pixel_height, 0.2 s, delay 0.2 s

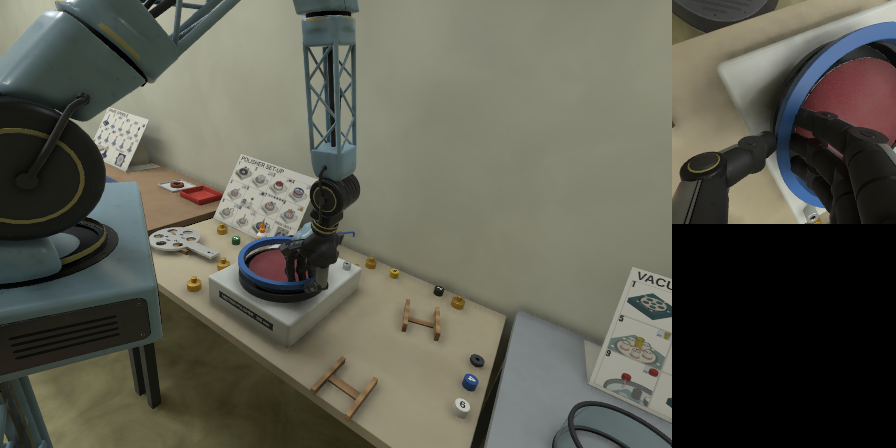R -14 488 713, -15 96 22, -53 -27 80, 8, tips 0 -19 175, 30 17 178, 0 13 178, -30 17 178. Base. Camera 630, 5 41 91, 99 -13 0

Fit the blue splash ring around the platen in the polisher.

R304282134504500504492t500516494i500487495m500488495r500484493 B500500500
